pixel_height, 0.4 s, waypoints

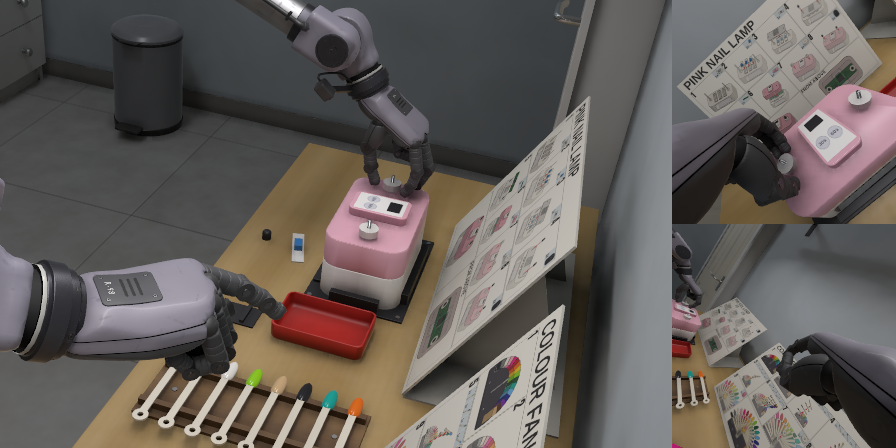R -51 467 530, 44 88 21, 79 -48 38, 0, tips 32 78 95, 26 110 122, 5 41 64, -11 37 59, -27 36 54. L 144 645 1159, 0 100 2, -92 -1 40, 34, tips 15 -22 124, 23 -72 125, 5 -72 125, -11 -40 66, -27 -37 59. Base. Camera 759, 5 53 85, 100 -10 0

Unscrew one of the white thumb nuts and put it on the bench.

R210362293t500501500i500500500m500500500r500500500l500500500 L391181114498581502499t500501500i500500500m500500500r500500500l500500499 B500500500
